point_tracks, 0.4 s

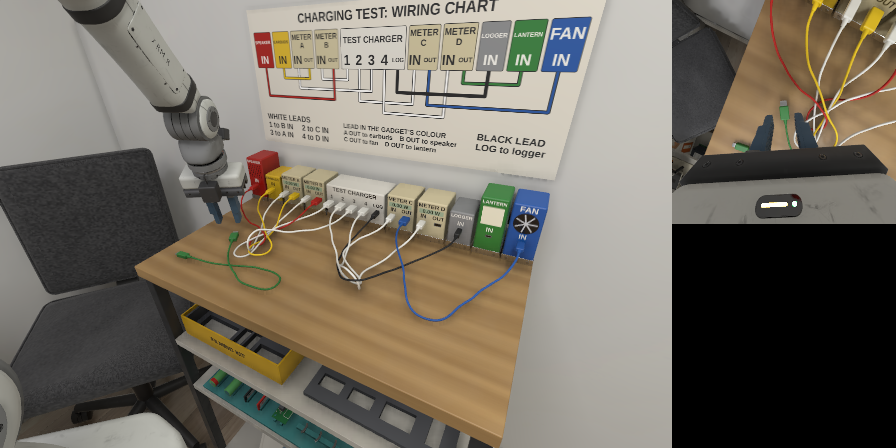R -227 -16 728, 4 71 71, 100 -4 -2, 30. Base. Camera 398, -5 -87 -50
0: (209.9, 168.7, 0.643)
1: (215.2, 215.9, 0.729)
2: (238.7, 214.9, 0.728)
base: (0.000, 0.000, 0.000)

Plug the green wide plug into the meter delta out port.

0: (212.0, 177.1, 0.652)
1: (217.0, 222.8, 0.737)
2: (240.2, 221.9, 0.736)
